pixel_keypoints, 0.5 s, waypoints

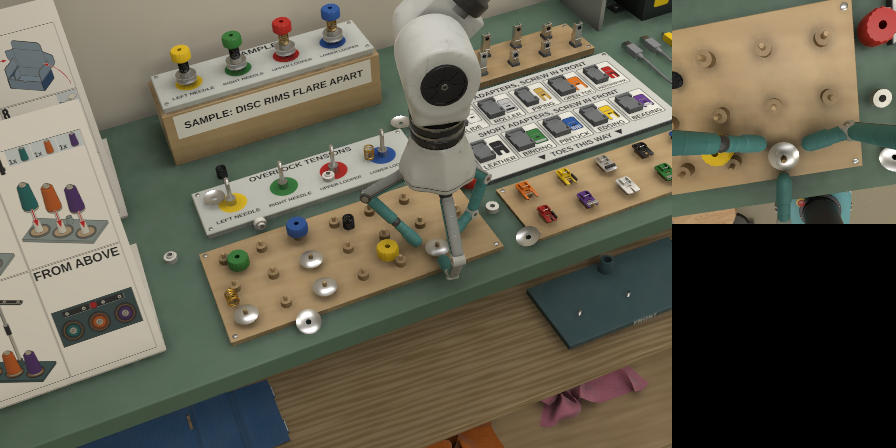R 128 45 1009, 9 71 70, 94 17 -29, 39, tips 0 -26 167, 22 13 168, -22 13 168. Base. Camera 732, -9 -71 -70

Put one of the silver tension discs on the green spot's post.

R598448500584548498615556502t500510500i492495500m508495500 B500500500
